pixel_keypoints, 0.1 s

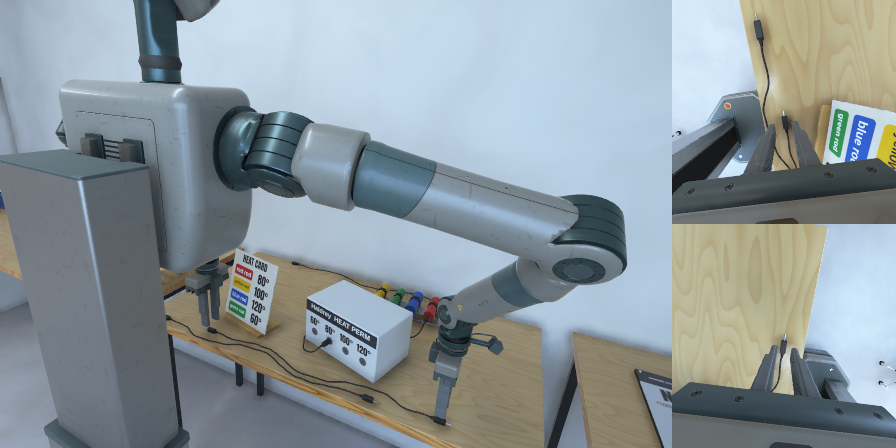R 248 428 892, -5 94 33, -44 28 -85, 24. L -388 294 1179, -5 94 33, 45 -27 85, 30. Base. Camera 739, 5 -94 -33

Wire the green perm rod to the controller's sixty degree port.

R610715510604769506600785513 L373596506380642503372652510 B500500500
